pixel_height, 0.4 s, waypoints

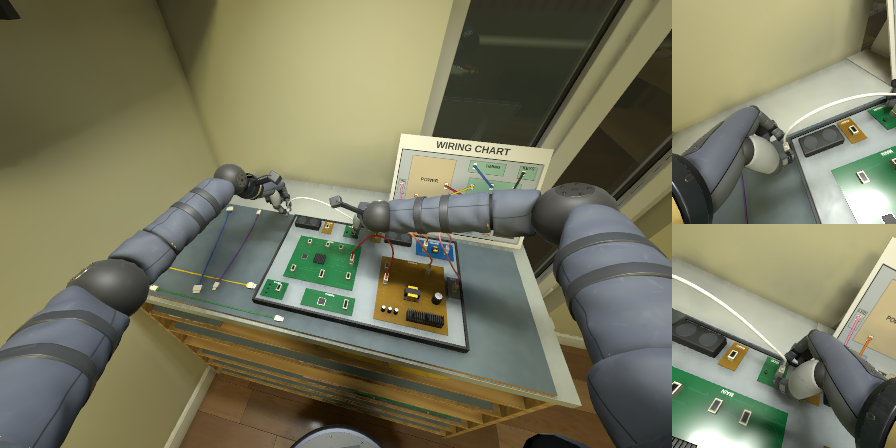R 57 561 532, -26 95 14, 25 -7 96, 6, tips 16 33 124, 15 63 126, 7 45 63, -10 43 57, -22 42 51. L -151 532 580, 31 95 -6, -20 1 -98, 1, tips 15 -36 124, 16 -59 125, 7 -45 62, -10 -43 56, -22 -42 51. Base. Camera 625, 0 71 70, 100 0 0

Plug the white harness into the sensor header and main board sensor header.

R354226071500500500503t499497501i500501499m500499508r500498507l500497505 L286209093500500500499t501490497i502511496m500500501r500501500l500500500 B500500500
